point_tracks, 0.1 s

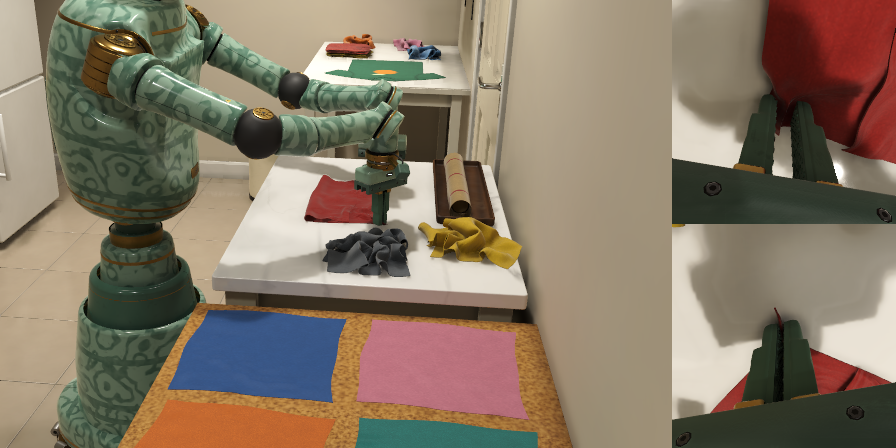R 94 -12 1644, -1 92 39, -77 24 -59, 3. L 110 -97 1849, -1 92 39, -99 -7 13, 13. Base. Camera 1461, 2 -92 -38
0: (380.7, 164.4, 1.597)
1: (382.8, 216.3, 1.650)
2: (374.9, 218.8, 1.637)
10: (382.0, 135.2, 1.802)
11: (373.5, 182.6, 1.851)
12: (387.1, 183.4, 1.847)
base: (0.000, 0.000, 0.000)

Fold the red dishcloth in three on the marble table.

0: (380.8, 165.7, 1.598)
1: (383.2, 217.3, 1.652)
2: (374.5, 220.1, 1.637)
10: (381.3, 136.5, 1.804)
11: (373.2, 183.9, 1.852)
12: (385.2, 184.8, 1.849)
